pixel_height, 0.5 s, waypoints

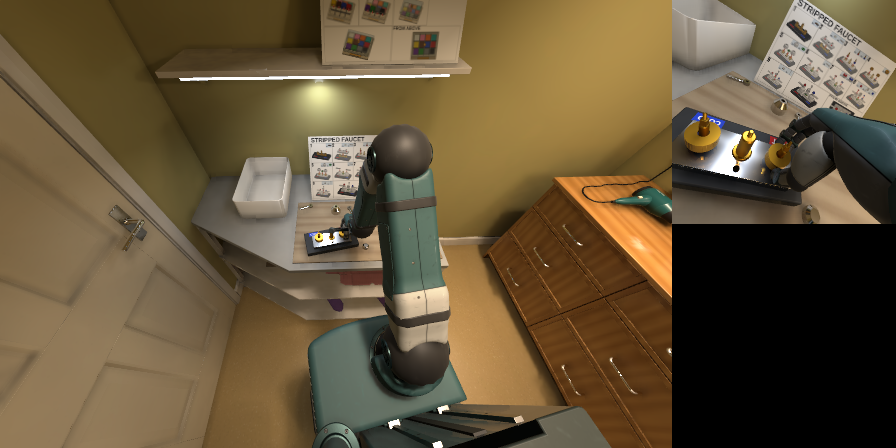R 33 752 548, -21 98 2, 10 0 100, 29, tips 9 27 123, 25 71 125, 6 70 125. Base. Head -12 52. Camera 821, 0 78 62, 100 0 0

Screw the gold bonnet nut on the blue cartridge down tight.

R343232069500498499510t505493501i499503500m500505500 B500500500
